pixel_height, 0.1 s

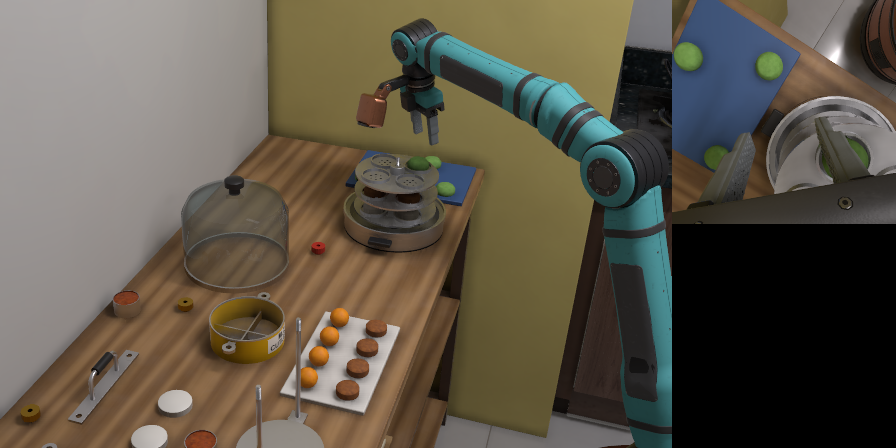R 226 829 1838, 18 98 9, 45 0 -89, 57. Camera 1019, 1 50 86, 100 -3 0

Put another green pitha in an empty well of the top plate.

R429127174501500500500
